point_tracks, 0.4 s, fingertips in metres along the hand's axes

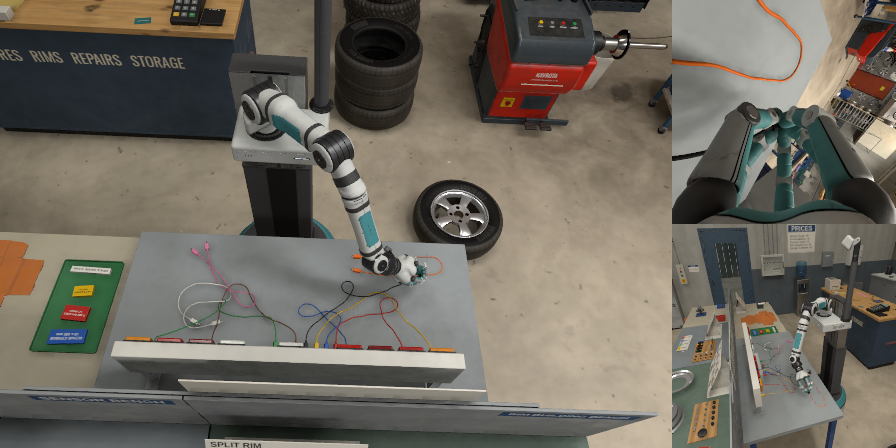R 312 181 1640, 73 23 64, 65 7 -76, 5, tips 0 -16 146, 6 -6 142, 5 4 142, -5 7 143, -15 2 145. Base. Camera 2393, 4 -54 -84
0: (399.5, 267.0, 1.563)
1: (417.8, 272.0, 1.649)
2: (423.2, 273.0, 1.630)
3 thumb: (0.000, -0.016, 0.146)
4 index: (0.006, -0.006, 0.142)
5 middle: (0.005, 0.004, 0.142)
6 ring: (-0.005, 0.007, 0.143)
7 little: (-0.015, 0.002, 0.145)
base: (0.000, 0.000, 0.000)

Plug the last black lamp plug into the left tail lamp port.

0: (392.6, 265.8, 1.539)
1: (413.4, 276.6, 1.613)
2: (417.9, 278.7, 1.591)
3 thumb: (0.000, 0.007, 0.131)
4 index: (-0.010, 0.003, 0.128)
5 middle: (-0.007, -0.011, 0.127)
6 ring: (0.007, -0.009, 0.128)
7 little: (0.015, -0.008, 0.127)
